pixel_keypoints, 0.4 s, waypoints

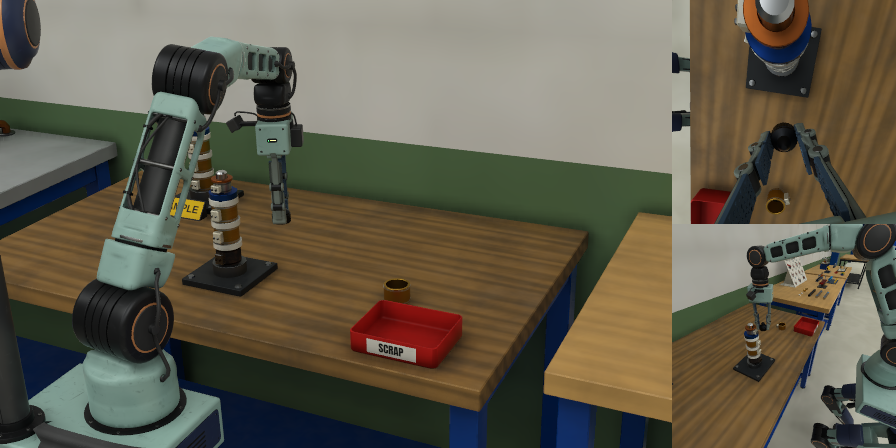R -107 -29 1830, 4 93 37, 6 -38 92, 33. Base. Camera 818, -4 -92 -38

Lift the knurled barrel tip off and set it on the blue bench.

R449437512448531514458517509 B500500500
